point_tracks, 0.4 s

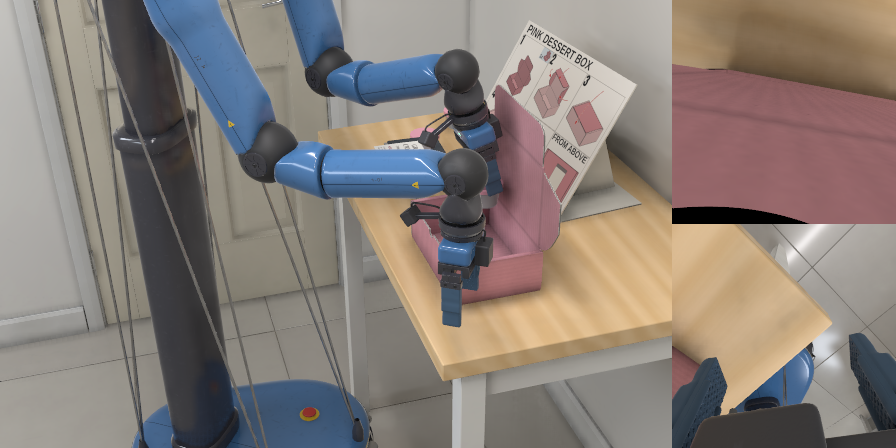R 197 120 1509, 6 86 50, -37 48 -79, 94. L 275 -83 1747, 31 79 53, 23 47 -85, 65. Base. Camera 966, -6 -86 -50
0: (460.7, 233.6, 1.449)
1: (469.4, 279.6, 1.554)
2: (450.1, 319.1, 1.464)
10: (470.2, 121.8, 1.684)
11: (494.1, 187.9, 1.711)
12: (477.0, 167.6, 1.783)
base: (0.000, 0.000, 0.000)

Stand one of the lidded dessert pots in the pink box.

0: (461.0, 233.9, 1.449)
1: (469.6, 279.9, 1.554)
2: (450.3, 319.5, 1.464)
10: (470.2, 135.6, 1.696)
11: (492.9, 199.8, 1.727)
12: (477.9, 181.5, 1.791)
